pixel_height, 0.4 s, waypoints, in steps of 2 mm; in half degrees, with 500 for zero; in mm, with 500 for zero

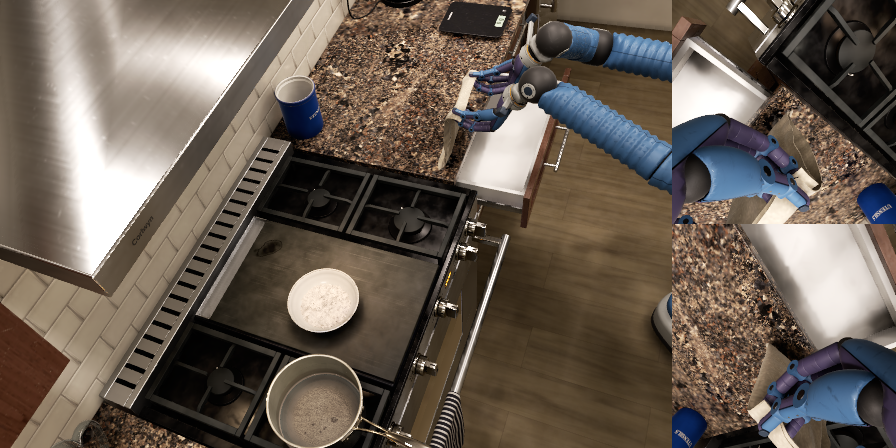R 181 1184 1349, -96 17 20, 17 98 -1, 0, tips 14 35 143, 24 46 142, 6 48 143, -10 43 138. L 120 1184 1215, -88 16 45, -15 -99 6, 0, tips 14 -36 144, 23 -50 142, 6 -50 142, -11 -45 138. Camera 2310, -14 79 60, 99 17 0

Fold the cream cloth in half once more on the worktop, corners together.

R477066579499500497500t503525496i496487493m499491494r500499500 L460104579499500498501t501489499i498507497m500504498r500501499
